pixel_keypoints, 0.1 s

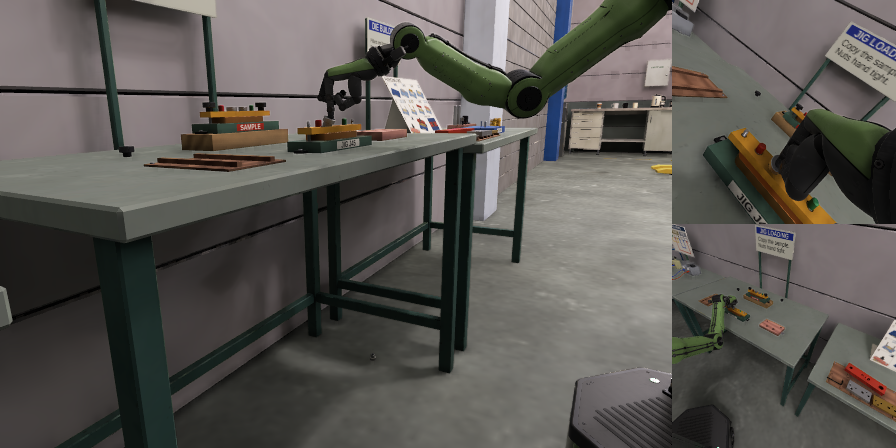R -13 -240 1014, -32 91 28, -93 -35 8, 0, tips 21 43 80, 18 44 123, 6 43 75, -10 40 67. Base. Camera 944, -2 -97 -24

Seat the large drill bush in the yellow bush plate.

R509254502496338502487334502t500501500i498508502m500500501r500500500 B500500500
